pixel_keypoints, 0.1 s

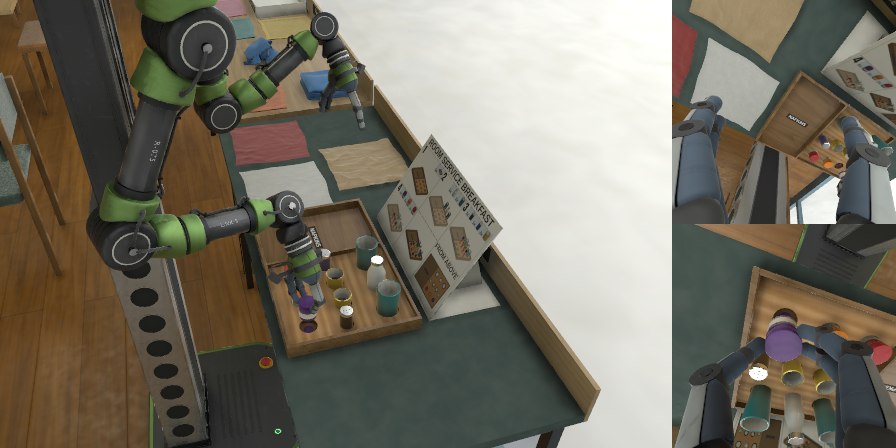R -68 178 1405, 1 78 63, -62 -49 61, 34, tips 0 -28 145, 12 22 147, -12 24 147. L 18 -299 1682, 1 77 63, 68 46 -57, 126, tips 0 75 145, 12 -74 147, -12 -74 147. Base. Camera 1135, -1 -77 -63

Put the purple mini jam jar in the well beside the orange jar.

R467566511474629514465615507t500510497i500492498m500491498 L506277500 B500500500
